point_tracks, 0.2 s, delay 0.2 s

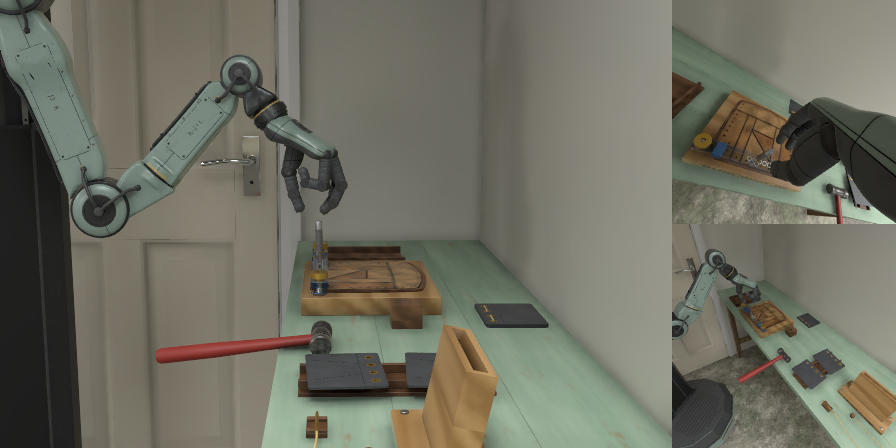R -43 -38 1553, 1 98 17, 98 3 -20, 30, tips 20 32 149, 31 80 150, 8 81 150, -14 48 80. Base. Camera 1210, 0 -99 -16
0: (310.9, 136.8, 1.532)
1: (298.4, 202.1, 1.558)
2: (324.9, 202.7, 1.548)
3: (0.020, 0.032, 0.149)
4: (0.031, 0.080, 0.150)
5: (0.008, 0.081, 0.150)
6: (-0.014, 0.048, 0.080)
base: (0.000, 0.000, 0.000)

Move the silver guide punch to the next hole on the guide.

0: (316.1, 152.0, 1.548)
1: (304.6, 216.4, 1.574)
2: (328.9, 217.1, 1.565)
3: (0.020, 0.033, 0.149)
4: (0.031, 0.079, 0.150)
5: (0.008, 0.079, 0.150)
